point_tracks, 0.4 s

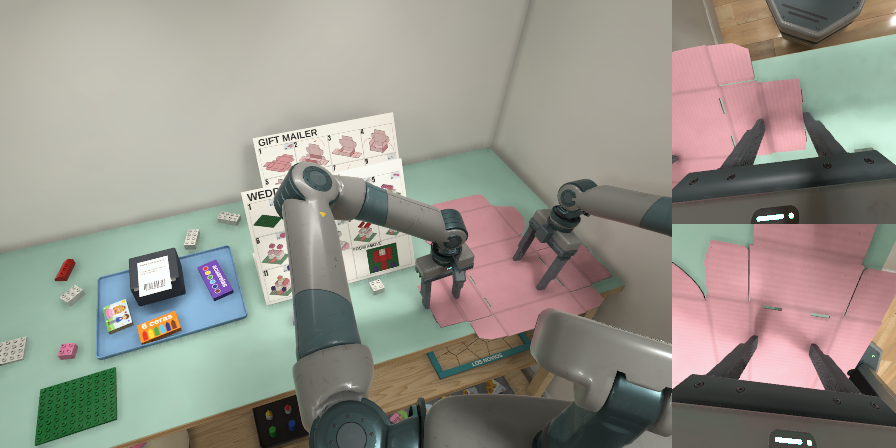R 524 126 1252, -18 75 64, 31 66 -68, 96. L 270 190 1191, 10 69 72, -95 29 -15, 72. Base. Camera 987, -1 -72 -70
0: (549.8, 237.3, 1.175)
1: (516.3, 254.4, 1.292)
2: (542.0, 285.7, 1.213)
10: (443.1, 267.8, 1.105)
11: (423.5, 302.5, 1.184)
12: (456.3, 291.3, 1.198)
base: (0.000, 0.000, 0.000)

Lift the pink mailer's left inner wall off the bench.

0: (548.1, 240.4, 1.183)
1: (514.7, 257.3, 1.299)
2: (540.3, 288.5, 1.220)
10: (446.7, 267.2, 1.109)
11: (427.2, 301.7, 1.189)
12: (459.7, 290.5, 1.202)
base: (0.000, 0.000, 0.001)
